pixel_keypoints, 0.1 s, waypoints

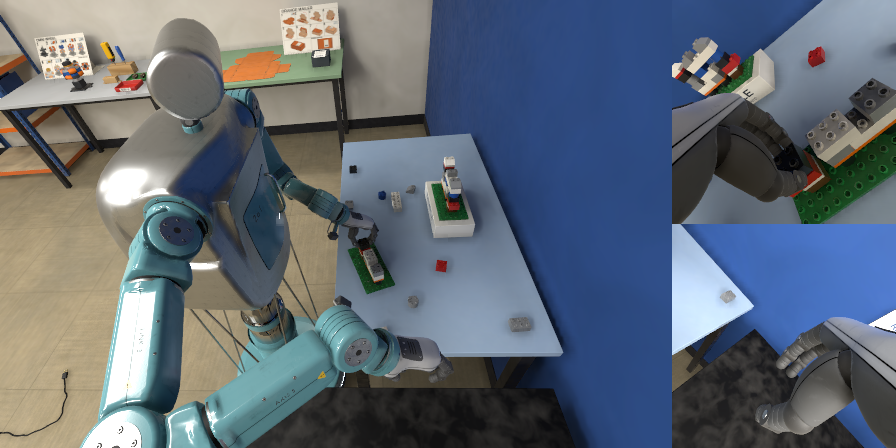R 137 264 619, 12 70 70, 99 -15 -2, 47, tips 15 16 124, 21 78 125, 4 78 125. L 89 60 1129, 11 70 71, -95 28 -13, 26, tips 16 -27 124, 20 -68 125, 4 -68 125. Base. Camera 926, -11 -70 -70

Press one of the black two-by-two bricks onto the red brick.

R579673501556725500597715501t500500500i500500500 L525487506523528506532524505t502477492i500515495m500508497 B501500500
